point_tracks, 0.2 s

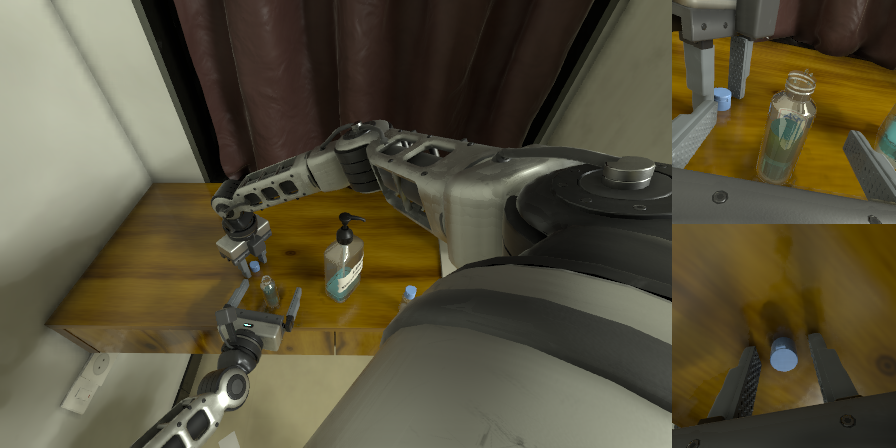R -199 101 693, 0 71 71, 56 -58 58, 43. L -142 144 616, 17 -57 80, 98 12 -12, 110. Base. Head -48 45. Camera 1337, 0 -71 -71
0: (241.9, 230.3, 0.608)
1: (243.8, 273.0, 0.674)
2: (262.6, 255.8, 0.711)
10: (246.4, 338.8, 0.520)
11: (298.8, 293.8, 0.608)
12: (241.5, 284.7, 0.624)
base: (0.000, 0.000, 0.000)
head: (-0.836, 0.787)

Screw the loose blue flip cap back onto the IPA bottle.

0: (242.0, 230.2, 0.608)
1: (243.8, 272.9, 0.674)
2: (262.6, 255.7, 0.711)
